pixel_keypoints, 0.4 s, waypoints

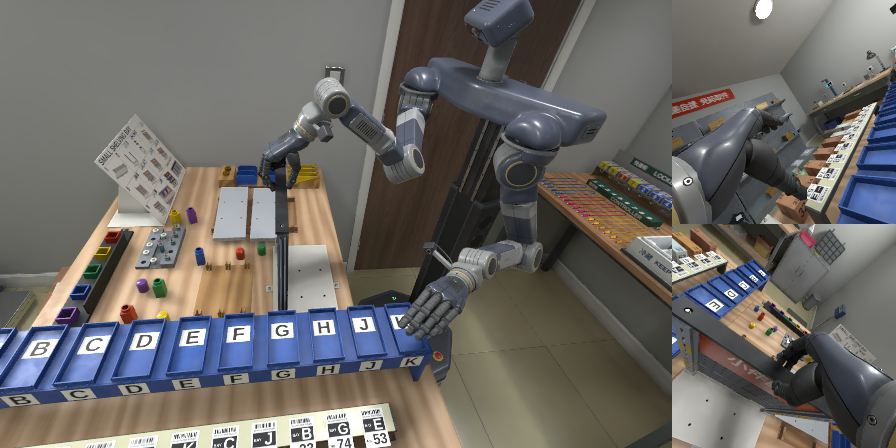R -135 -97 800, -9 78 62, -98 4 -19, 22, tips 16 29 124, 23 66 125, 6 66 125, -9 41 58, -20 36 57. L 149 204 646, -63 77 -7, 32 34 88, 96, tips 15 12 123, 21 -106 124, 4 -106 125, -13 -107 122, -28 -104 102. Base. Camera 1610, 10 -79 -61

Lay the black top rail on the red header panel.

R444375506449443504439443507t503527489i499488497m500486494r500500500l501500500 L610581500577654500570649500 B500500500
